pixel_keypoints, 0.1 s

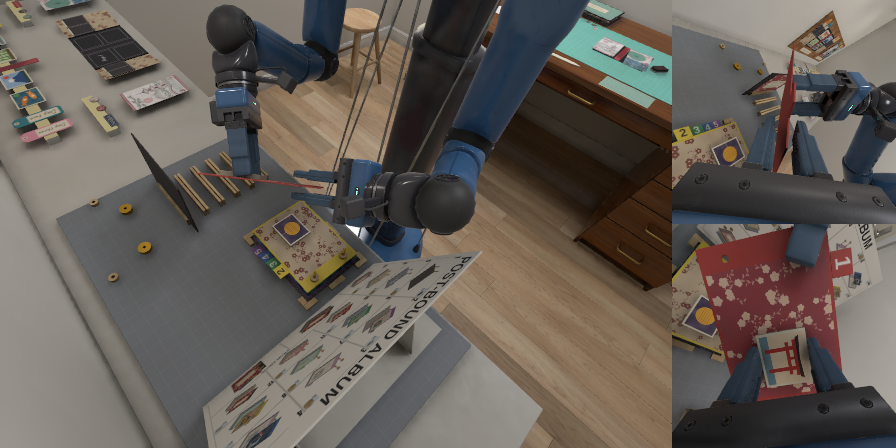R -152 -94 571, 9 99 12, -1 12 -99, 55. L -53 -62 537, -88 -16 45, 12 -99 -12, 24. Base. Camera 670, 8 -56 -82

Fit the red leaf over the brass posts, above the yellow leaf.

R403310500417419495406416505 L537455496470421497467462497 B500500500
